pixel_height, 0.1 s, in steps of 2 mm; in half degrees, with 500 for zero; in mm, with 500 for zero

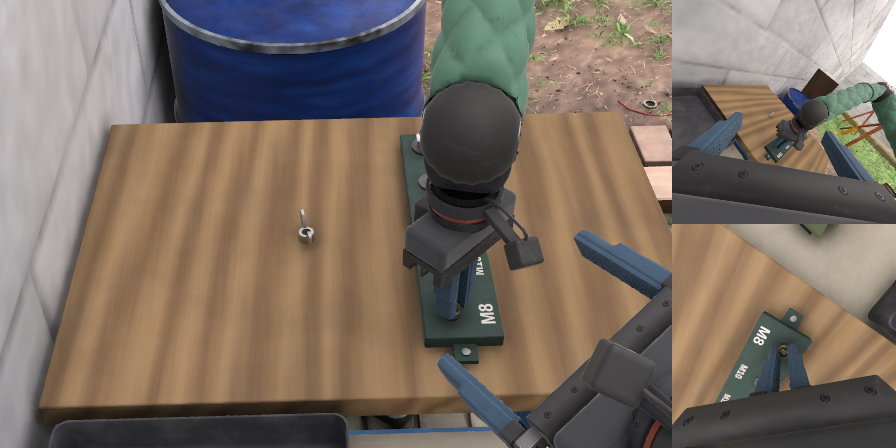R 108 685 634, 0 100 0, -70 0 -71, 12. L 116 440 396, -48 23 85, 75 -40 53, 110. Camera 1575, -1 68 74, 100 1 0

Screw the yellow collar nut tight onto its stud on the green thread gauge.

R452298445500535500511 L527311567500500500500
